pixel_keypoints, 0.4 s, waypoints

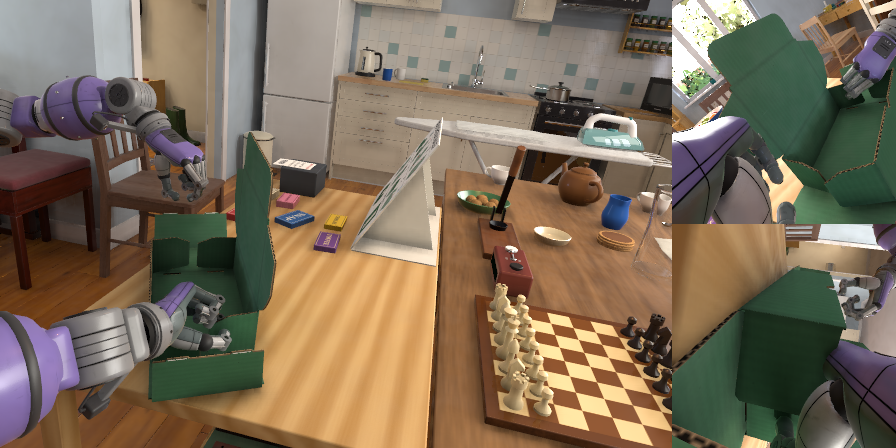R -150 152 689, 74 35 58, -37 -51 78, 0, tips 17 38 107, 19 52 108, 7 45 63, -11 43 56. L -281 -40 898, 8 96 28, -89 -6 46, 11, tips 17 -29 107, 17 -66 108, 6 -43 74, -10 -40 66. Base. Camera 1230, 11 -92 -36

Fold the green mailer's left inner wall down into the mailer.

R313634506395669505392655505t502511494i502491495m500500501r500500500 L338371499342467500357468497t500501501i500499501m500500501r500500500 B500500500
